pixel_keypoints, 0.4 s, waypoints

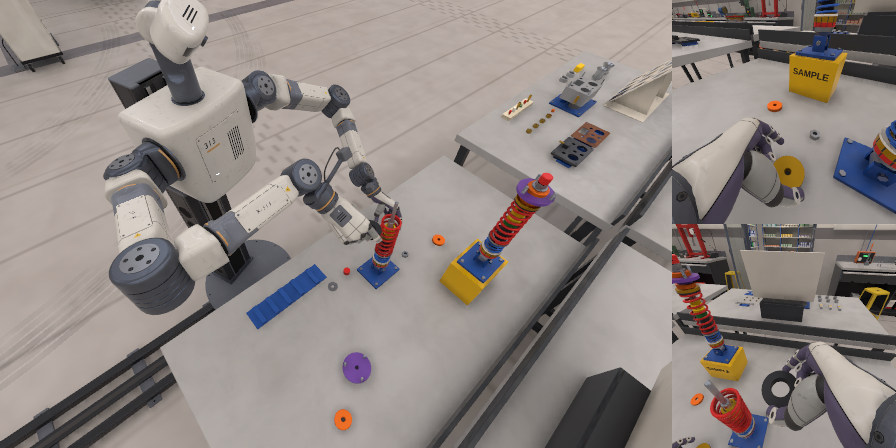R 82 13 763, 46 25 85, 55 67 -49, 36, tips 15 11 124, 15 81 126, 6 44 65, -10 42 57, -22 41 52. L 196 11 1170, -1 95 31, -100 0 -3, 48, tips 15 -4 124, 15 -90 126, 6 -44 74, -10 -40 66, -21 -39 59. Base. Camera 987, 3 -60 -80

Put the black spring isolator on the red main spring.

R543427529554447518564463528t500507500i501492500m500499500r500499501l501499501 L552457500540503500561503500t500501500i500499500m500500500r500500500l499499499 B500500500
